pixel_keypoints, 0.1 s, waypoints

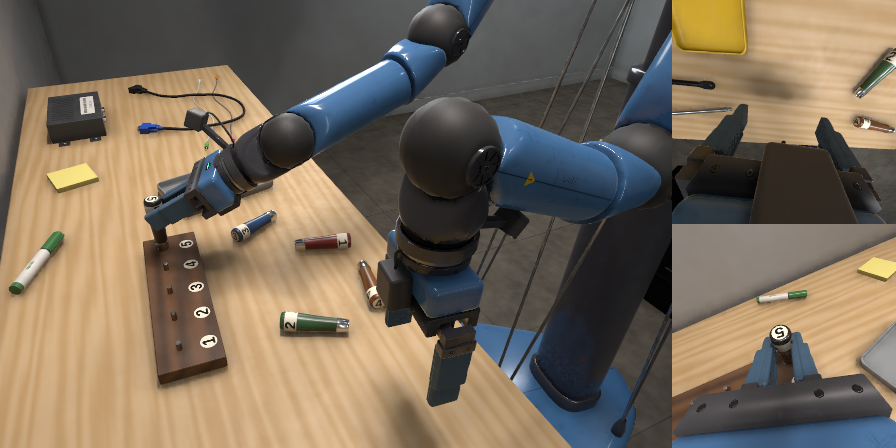R -261 -16 738, -87 45 21, -9 -56 83, 24. L 84 127 503, -1 83 56, -30 -54 79, 94. Camera 490, 1 -83 -56

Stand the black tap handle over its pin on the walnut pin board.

R391427500320501489328466511 L595545500
